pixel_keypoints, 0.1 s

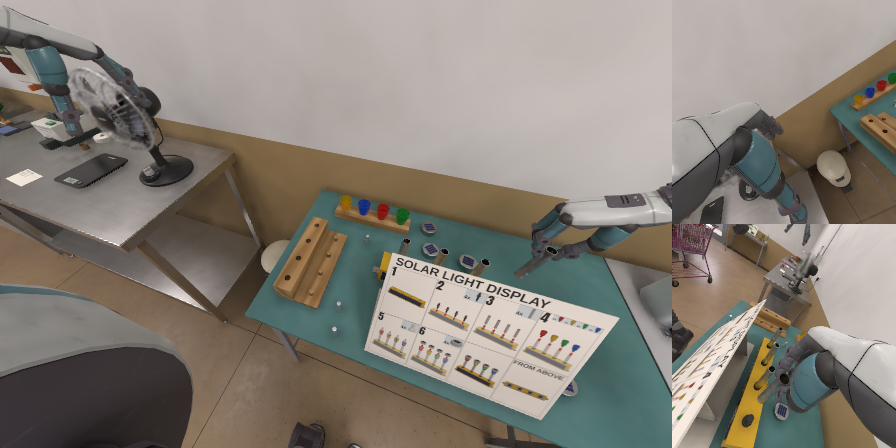R 462 57 484, -7 66 75, -87 -40 28, 7, tips 21 42 153, 35 76 155, 8 63 153. L -462 -230 458, 0 66 75, -35 71 -62, 119, tips 21 14 152, 30 -130 154, 6 -130 154. Base. Camera 690, 0 -66 -75

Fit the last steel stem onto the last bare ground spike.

R753503573711556562701550559t505512497i497487496m500499500 L219218501238353500304313501 B500500500
